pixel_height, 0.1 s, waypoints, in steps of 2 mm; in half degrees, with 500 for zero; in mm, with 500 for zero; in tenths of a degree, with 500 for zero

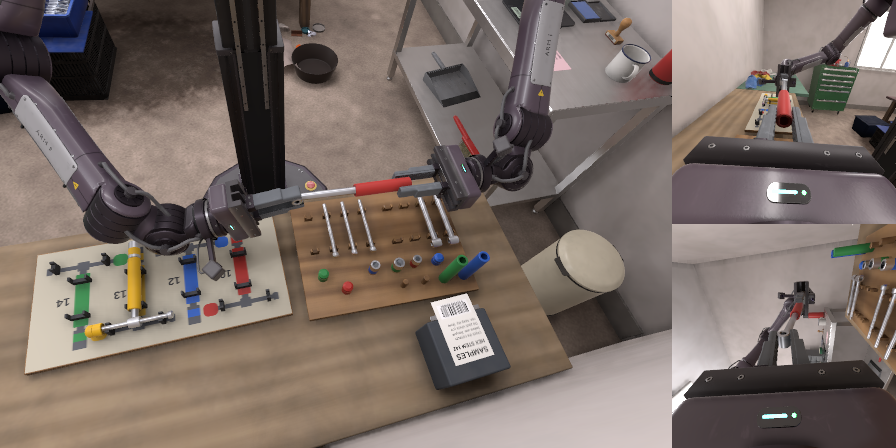R -10 510 324, 95 -20 23, 20 98 5, 17. L 173 514 368, -97 -1 -23, -23 0 97, 21. Base. Camera 1522, 10 87 48, 99 -11 0

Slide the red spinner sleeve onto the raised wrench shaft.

R293196507500499499483 L390184505500500498480 B500500500
